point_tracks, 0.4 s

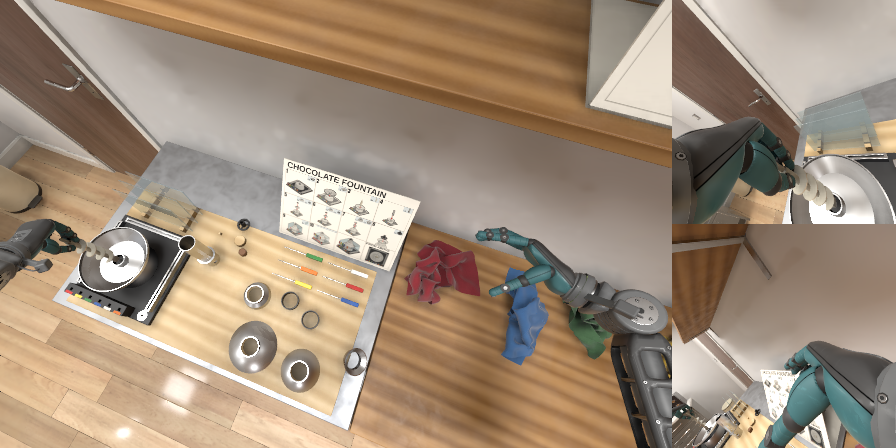R 308 77 572, -94 14 31, -2 -93 36, 96, tips 15 -12 123, 21 106 124, 4 106 125, -13 107 122. L -684 48 731, -10 30 95, 24 93 -26, 5, tips 15 -34 125, 24 -54 125, 7 -53 124, -10 -42 59. Base. Head 0 68. Camera 984, 0 -37 -93
0: (559.1, 255.3, 0.534)
1: (494.6, 290.6, 0.551)
2: (482.5, 234.0, 0.593)
3: (0.015, -0.012, 0.123)
4: (0.021, 0.106, 0.124)
5: (0.004, 0.106, 0.125)
6: (-0.013, 0.107, 0.122)
10: (25.4, 228.8, 0.617)
11: (68.9, 246.2, 0.728)
12: (69.0, 237.2, 0.734)
13: (0.015, -0.034, 0.125)
14: (0.024, -0.054, 0.125)
15: (0.007, -0.053, 0.124)
16: (-0.010, -0.042, 0.059)
base: (0.000, 0.000, 0.000)
head: (-0.002, 1.190)

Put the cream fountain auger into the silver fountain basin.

0: (559.2, 255.2, 0.535)
1: (494.7, 290.6, 0.551)
2: (482.6, 233.9, 0.593)
10: (26.1, 228.6, 0.619)
11: (69.4, 245.1, 0.731)
12: (69.4, 237.8, 0.736)
13: (0.015, -0.041, 0.124)
14: (0.023, -0.052, 0.125)
15: (0.006, -0.051, 0.123)
head: (-0.005, 1.190)
